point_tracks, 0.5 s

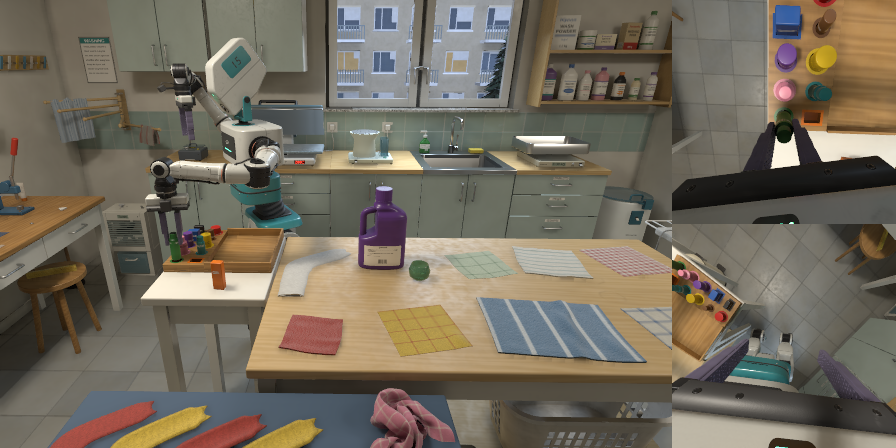R -642 -387 1773, 0 93 37, -49 -32 81, 128. L -561 59 1413, 0 93 37, 99 -6 16, 31. Base. Camera 681, 0 -93 -37
0: (183.6, 105.3, 1.729)
1: (190.9, 136.4, 1.713)
2: (184.0, 131.5, 1.833)
10: (168.0, 207.2, 1.369)
11: (180.8, 239.5, 1.417)
12: (165.3, 240.4, 1.409)
base: (0.000, 0.000, 0.000)

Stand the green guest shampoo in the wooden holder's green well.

10: (168.4, 210.9, 1.373)
11: (180.6, 243.0, 1.420)
12: (166.3, 243.9, 1.413)
